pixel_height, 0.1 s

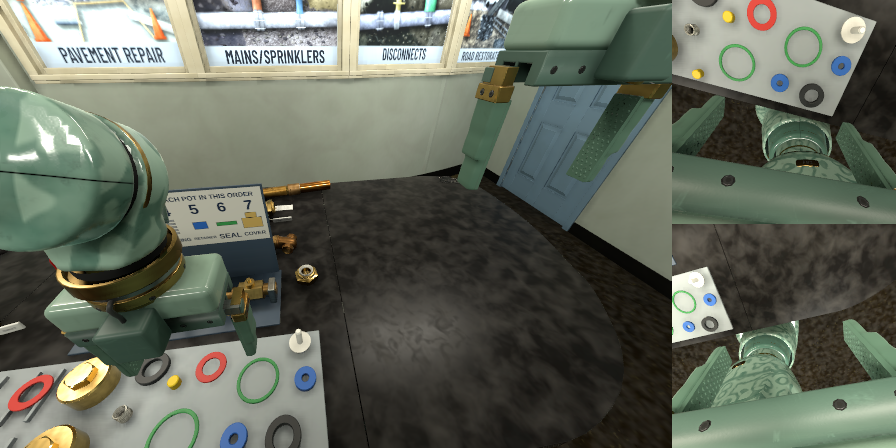R 185 93 214, 0 100 0, 99 0 13, 110. L -158 267 129, -2 100 0, 98 2 18, 110. Base. Head -22 36. Camera 500, 0 59 81, 100 0 0

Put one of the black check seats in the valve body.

R528169407500500500500 L190351233500500500500 B503489500
